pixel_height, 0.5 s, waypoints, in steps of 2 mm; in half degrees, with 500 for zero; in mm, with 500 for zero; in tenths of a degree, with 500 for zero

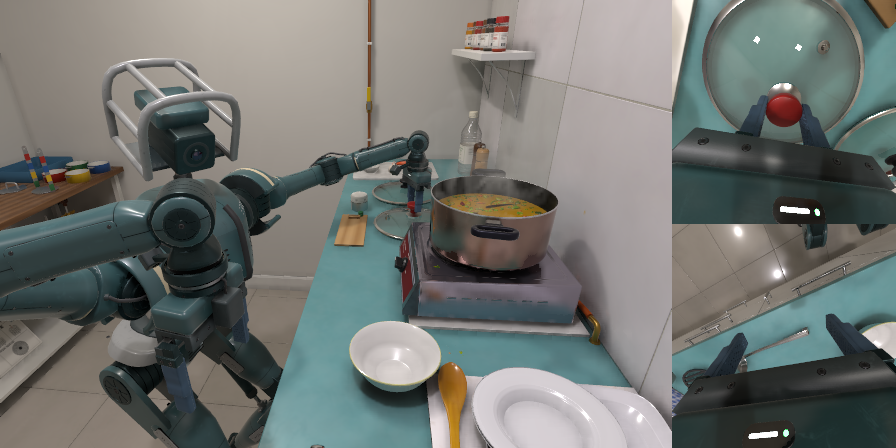R -164 365 385, 0 100 0, 32 0 95, 110. L 241 489 1205, -1 100 0, -26 0 97, 44. Base. Camera 1411, -1 41 91, 100 3 0

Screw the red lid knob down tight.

R215363523 L414205461498627499490 B500500500
